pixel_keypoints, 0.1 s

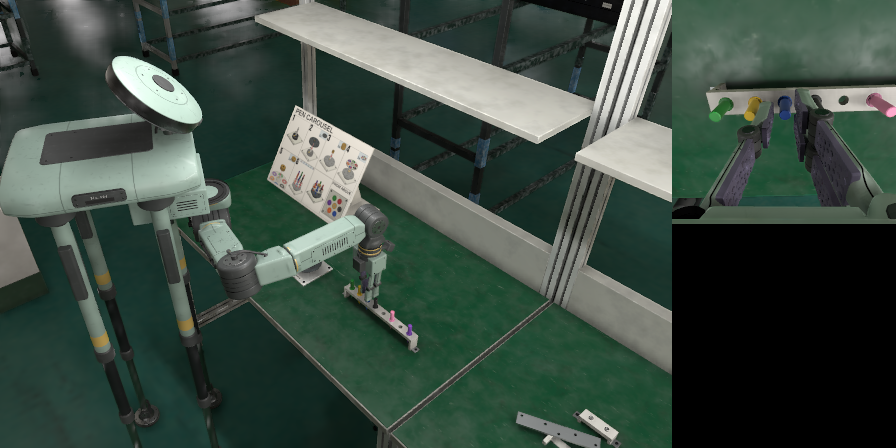R 90 188 1637, 0 80 60, 62 47 -63, 20. Base. Camera 2013, 0 -80 -60

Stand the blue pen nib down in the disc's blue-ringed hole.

R532552503527595500533604505 B500500500
